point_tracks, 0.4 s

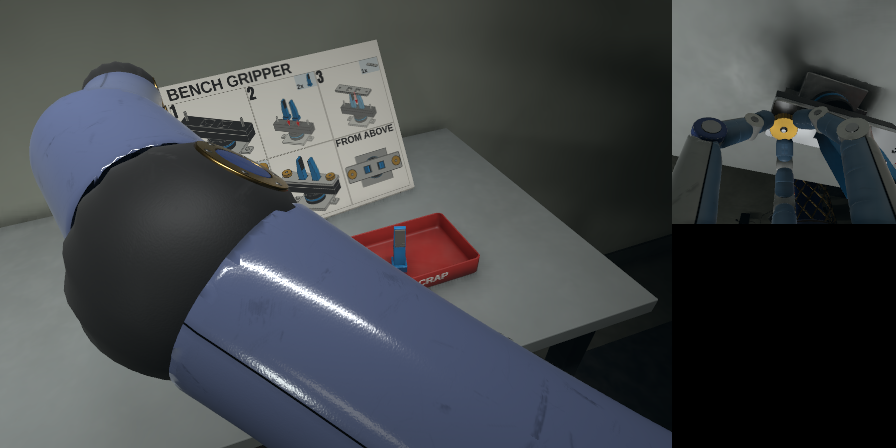R -194 70 577, 9 78 62, 99 -11 0, 22, tips 0 -19 145, 17 9 145, -16 10 145. Camera 492, -8 -78 -62
0: (166.8, 203.4, 0.503)
1: (181.3, 274.6, 0.577)
2: (211.0, 271.3, 0.577)
3: (0.000, -0.019, 0.145)
4: (0.017, 0.009, 0.145)
5: (-0.016, 0.010, 0.145)

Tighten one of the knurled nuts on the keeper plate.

0: (166.8, 203.6, 0.503)
1: (188.0, 271.4, 0.581)
2: (204.3, 274.8, 0.573)
3: (0.000, -0.009, 0.141)
4: (0.001, 0.001, 0.137)
5: (-0.001, 0.001, 0.137)
